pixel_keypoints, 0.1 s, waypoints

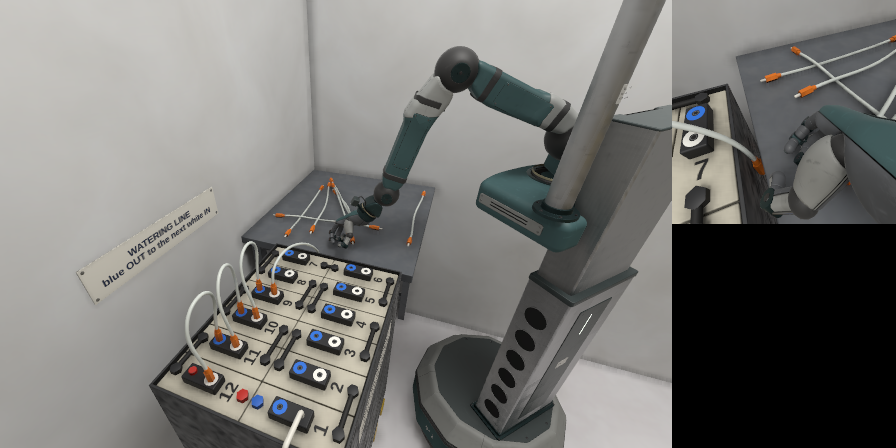R -2 73 1017, -40 91 -3, -49 -18 85, 16, tips 17 25 106, 17 69 107, 6 44 75. Base. Camera 1479, -1 -84 -54

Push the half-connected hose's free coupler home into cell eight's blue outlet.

R513485502499536504496534496t500500501i500500500m500500500 B500500500
